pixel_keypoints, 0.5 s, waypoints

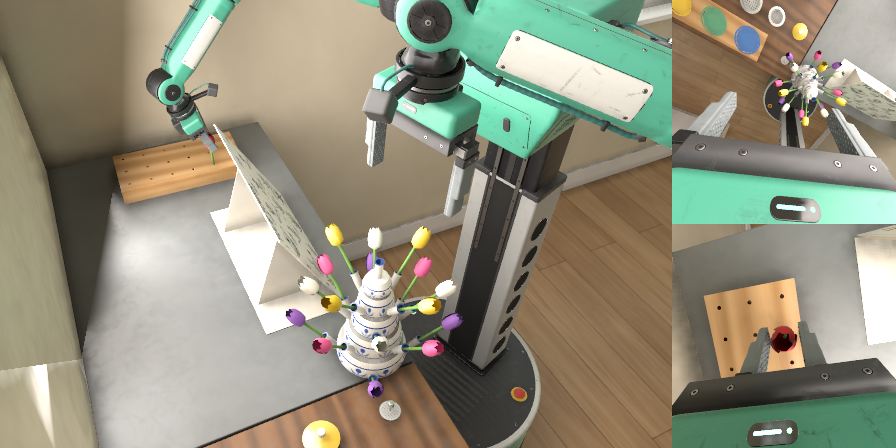R -330 -215 1586, 35 52 78, 40 67 -63, 34. L 90 -53 702, -3 73 69, -69 -51 52, 110. Base. Camera 1862, 2 -73 -69

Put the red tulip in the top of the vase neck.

R352335506374373504379388507 L590296500536393500619472500 B500500500
